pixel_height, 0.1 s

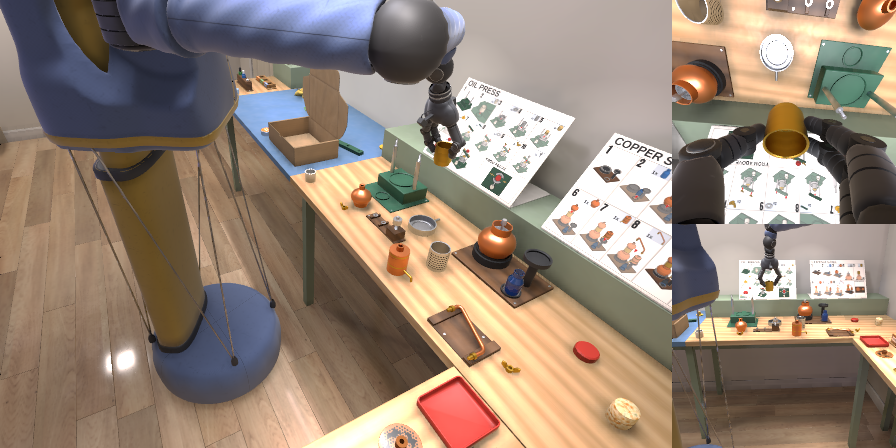R 353 495 1081, 30 93 19, -51 -1 86, 46, tips 0 -34 176, 15 34 178, -15 36 178. Base. Camera 765, 3 59 81, 100 -4 0

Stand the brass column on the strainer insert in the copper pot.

R460157266499508500486t500517495i500486497m500487498 B500500500
